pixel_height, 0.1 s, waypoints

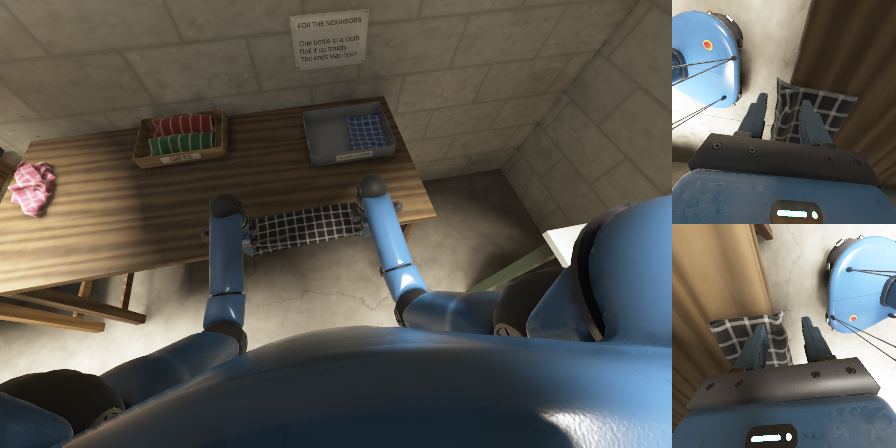R 94 787 421, 0 100 2, 19 2 -98, 48. L -279 788 357, 0 100 0, -22 0 97, 45. Base. Camera 836, 0 88 48, 100 0 0

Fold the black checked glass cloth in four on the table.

R360226059505500500500 L252239061500493500503 B500500500
